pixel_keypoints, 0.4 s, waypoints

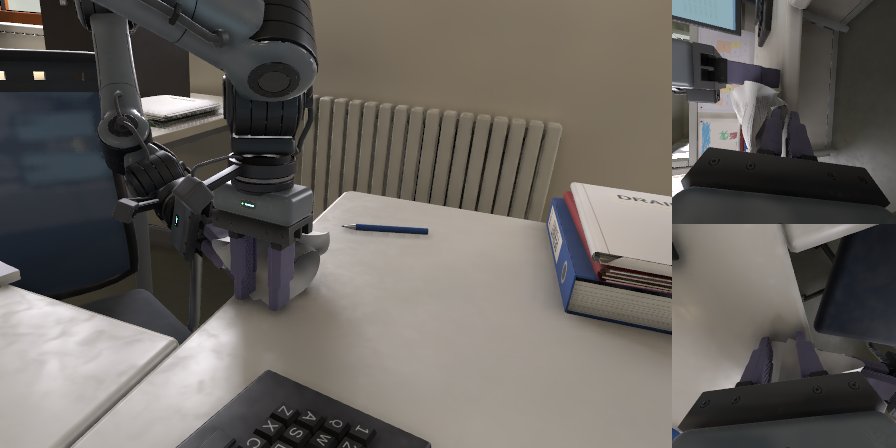R -82 73 561, -6 93 36, -89 -21 40, 35. L -122 49 642, 68 55 -49, -27 81 52, 12. Base. Camera 291, 7 -93 -36

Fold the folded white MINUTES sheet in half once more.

R425444501447609499403589502 L344485483402571500406542501 B500500500
